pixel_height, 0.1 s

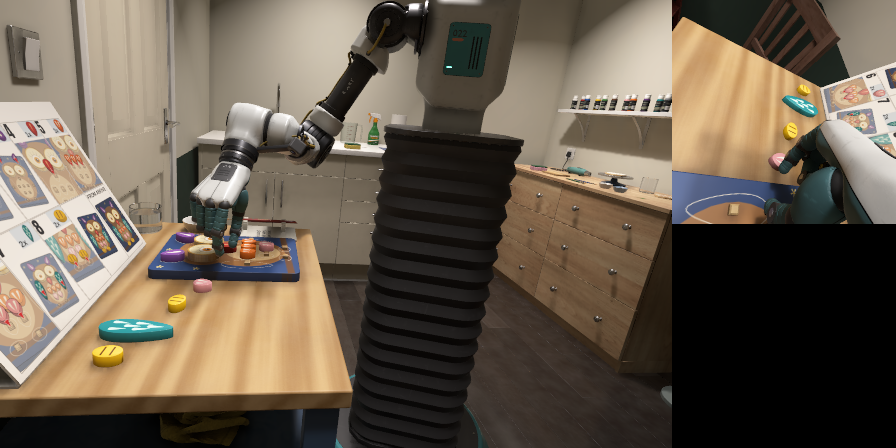R -165 243 641, 0 100 0, -25 0 -97, 17, tips 15 25 124, 15 69 125, 7 44 71, -10 41 65, -22 39 59. Base. Camera 305, 3 28 96, 100 -9 0

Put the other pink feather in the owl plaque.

R211250061500534501501t500500500i500500500m500500502r500500500l500500500 B500500500
